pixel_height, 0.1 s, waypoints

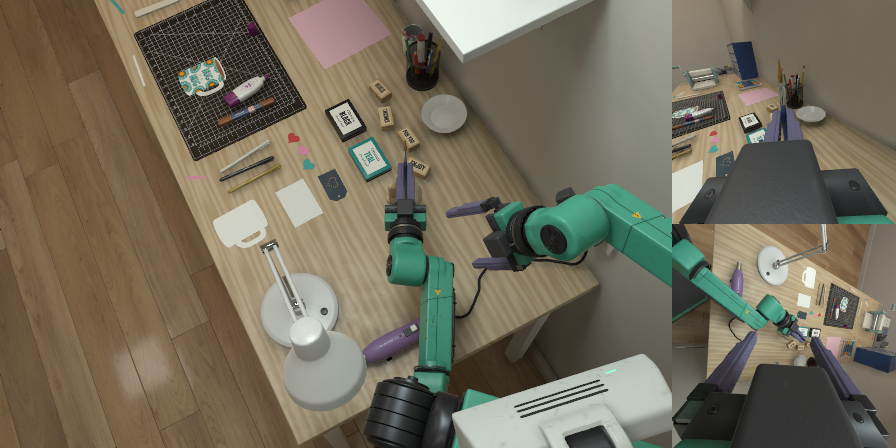R 111 1001 422, -47 82 31, -43 -53 73, 80. L 24 1255 687, 4 12 99, 100 0 -4, 8. Camera 1423, -9 91 41, 100 10 0

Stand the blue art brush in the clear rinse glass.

R466237423 L404172156501501500492
